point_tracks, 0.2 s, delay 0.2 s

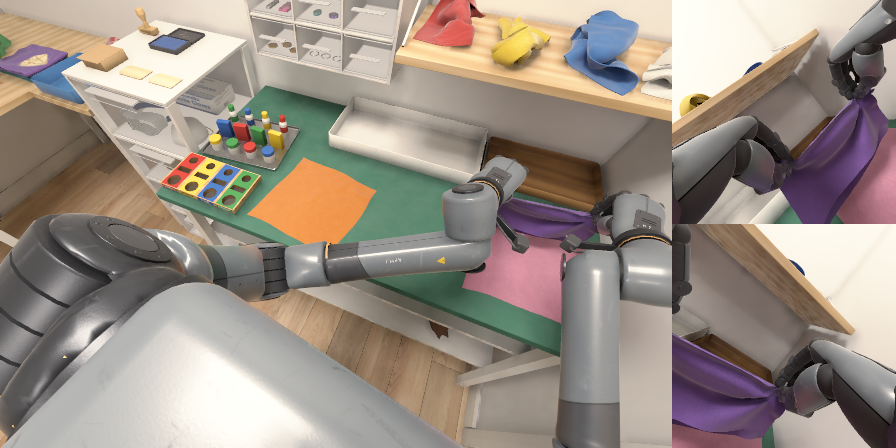R 512 -11 560, 30 10 95, 47 -88 -6, 0, tips 16 46 121, 25 58 124, 6 58 124, -13 53 121. L 341 -67 598, 36 16 92, -57 82 8, 0, tips 17 -46 120, 24 -58 124, 6 -56 124, -13 -53 121. Base. Camera 611, 0 -56 -83
0: (641.8, 208.7, 0.446)
1: (594.8, 222.1, 0.561)
2: (600.2, 213.1, 0.560)
3: (0.016, 0.046, 0.121)
4: (0.025, 0.058, 0.124)
5: (0.006, 0.058, 0.124)
6: (-0.013, 0.053, 0.121)
10: (510.8, 172.8, 0.488)
11: (495.9, 195.0, 0.599)
12: (501.8, 187.1, 0.598)
13: (0.017, -0.046, 0.120)
14: (0.024, -0.058, 0.124)
15: (0.006, -0.056, 0.124)
16: (-0.013, -0.053, 0.121)
base: (0.000, 0.000, 0.000)

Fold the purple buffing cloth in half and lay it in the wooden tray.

0: (642.0, 208.7, 0.446)
1: (595.0, 222.1, 0.561)
2: (600.4, 213.0, 0.559)
3: (0.022, 0.072, 0.106)
4: (0.023, 0.039, 0.115)
5: (0.006, 0.048, 0.120)
10: (510.6, 172.7, 0.488)
11: (495.7, 194.9, 0.600)
12: (501.6, 187.0, 0.598)
13: (0.022, -0.071, 0.106)
14: (0.022, -0.038, 0.115)
15: (0.006, -0.048, 0.119)
16: (-0.013, -0.052, 0.121)
base: (0.027, 0.000, -0.004)
